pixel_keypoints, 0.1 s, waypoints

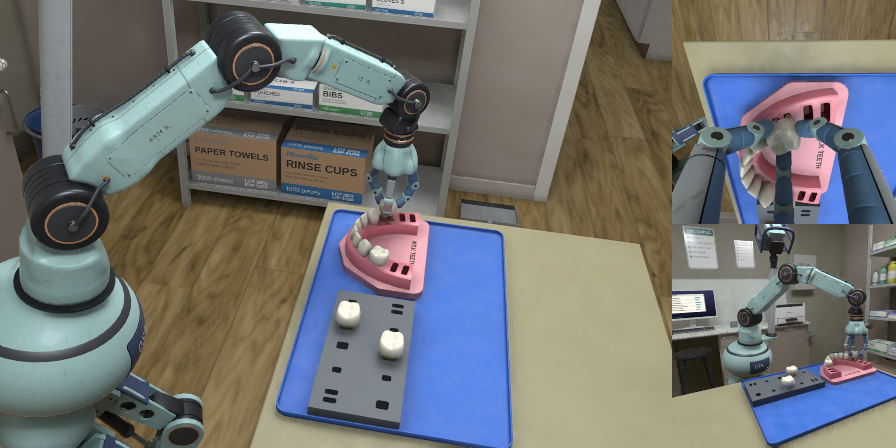R 112 -44 1458, -7 80 59, 76 43 -48, 28, tips 0 -22 146, 18 11 146, -21 12 146. Base. Camera 905, 5 -81 -59

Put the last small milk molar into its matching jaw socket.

R558402505545469502558479507t500520490i475488485m525484484 B500500500
